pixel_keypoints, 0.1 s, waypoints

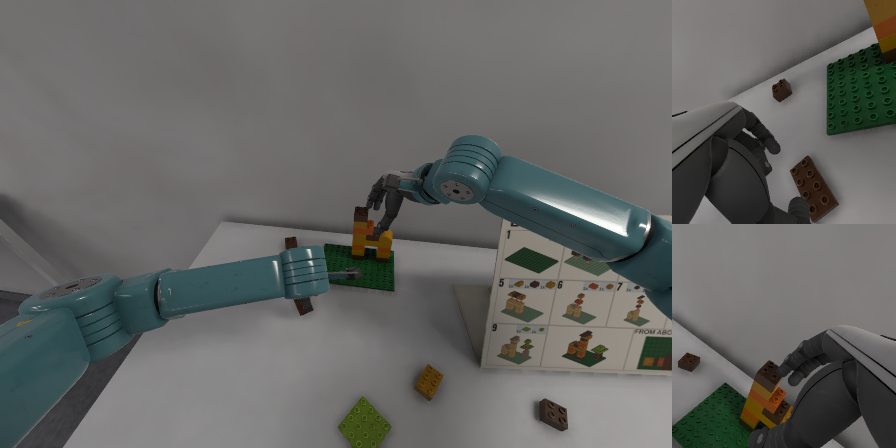R 81 -16 545, -37 67 65, -4 -70 71, 62, tips 15 8 124, 21 85 126, 4 85 125. L -79 148 589, 0 75 67, 45 60 -67, 35, tips 16 -13 110, 15 -81 111, 6 -44 74. Base. Head 2 42. Camera 548, 0 -74 -67

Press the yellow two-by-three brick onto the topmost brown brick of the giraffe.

R579428457552527453541479464t500500500i500500500m500500500 L458544500467611504459587497t500500500i500501500m500500500 B500500500 E500500
